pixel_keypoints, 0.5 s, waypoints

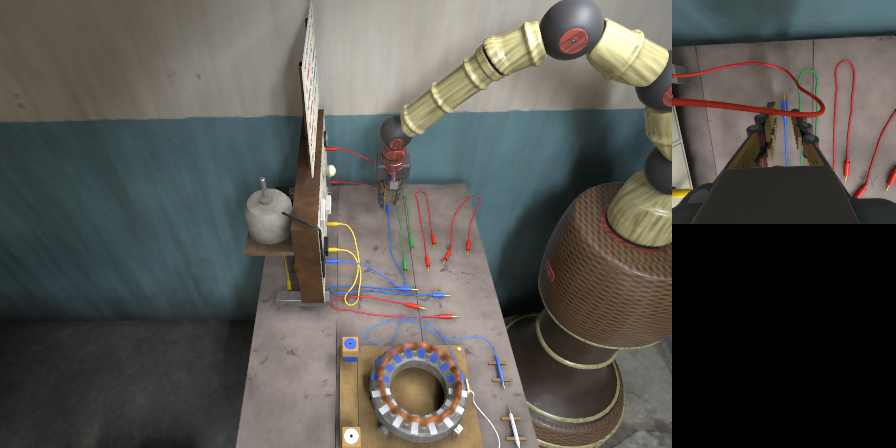R 156 -76 1338, 3 54 84, 100 -1 -3, 22. Base. Camera 984, -3 -68 -73

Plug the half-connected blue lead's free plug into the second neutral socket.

R554440516546476515557476516 B500500500
